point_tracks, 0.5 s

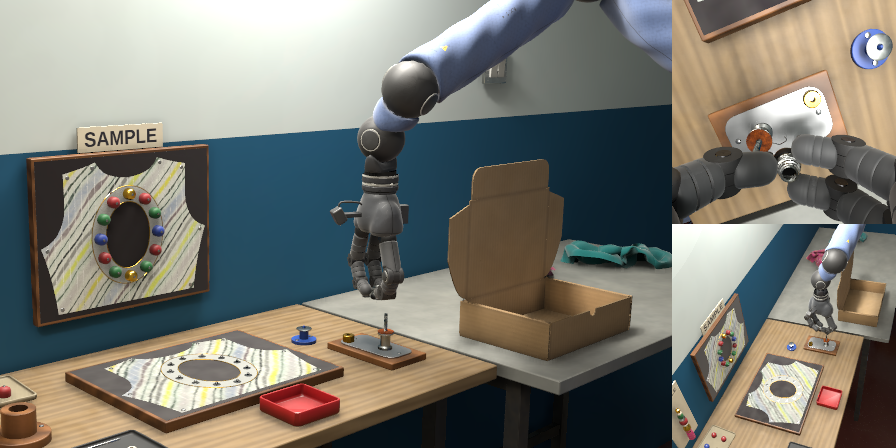R 69 120 1627, -2 98 19, -34 -18 92, 7, tips 0 -16 159, 15 14 160, -15 14 160. Camera 526, 2 -98 -19
0: (378.1, 224.5, 1.604)
1: (379.5, 297.2, 1.614)
2: (373.3, 293.0, 1.639)
3: (0.000, -0.016, 0.159)
4: (0.015, 0.014, 0.160)
5: (-0.015, 0.014, 0.160)

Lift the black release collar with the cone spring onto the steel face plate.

0: (365.7, 237.8, 1.635)
1: (364.4, 308.6, 1.648)
2: (363.6, 305.3, 1.668)
3: (0.000, -0.014, 0.158)
4: (0.015, 0.012, 0.159)
5: (-0.015, 0.012, 0.159)
